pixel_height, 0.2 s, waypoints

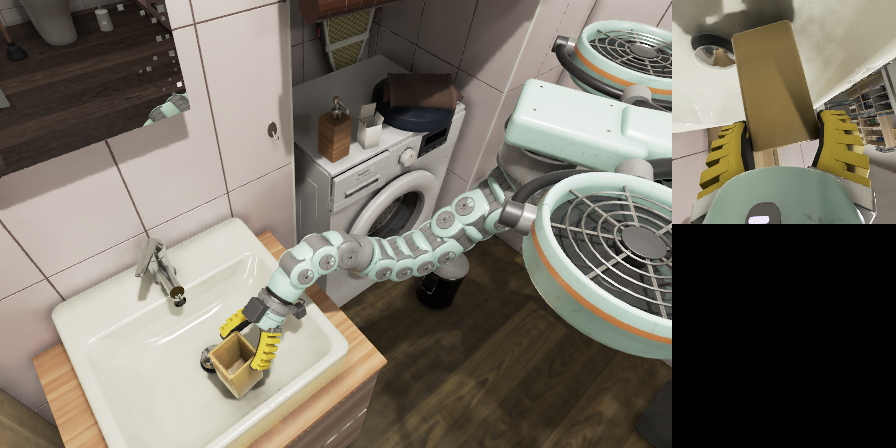R -136 766 353, -53 60 -59, 73 -3 -69, 64. Camera 815, 4 75 66, 100 -5 0

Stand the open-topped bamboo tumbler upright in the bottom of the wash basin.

R242348049500500500490
